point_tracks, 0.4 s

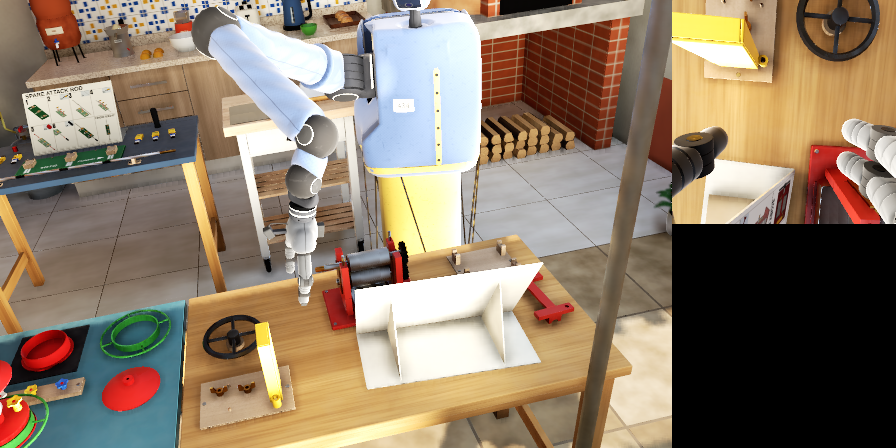R -84 131 1334, -6 85 53, -20 -53 82, 95, tips 0 -59 177, 15 58 178, -15 58 178. Base. Camera 1039, -11 -85 -52
0: (300.6, 236.3, 1.270)
1: (302.7, 294.8, 1.286)
2: (295.6, 264.6, 1.381)
3: (0.000, -0.059, 0.177)
4: (0.015, 0.058, 0.178)
5: (-0.015, 0.058, 0.178)
base: (0.000, 0.000, 0.000)

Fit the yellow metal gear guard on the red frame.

0: (277.1, 256.8, 1.217)
1: (274.9, 318.5, 1.225)
2: (269.2, 286.8, 1.323)
3: (0.000, -0.060, 0.177)
4: (0.015, 0.059, 0.178)
5: (-0.015, 0.059, 0.178)
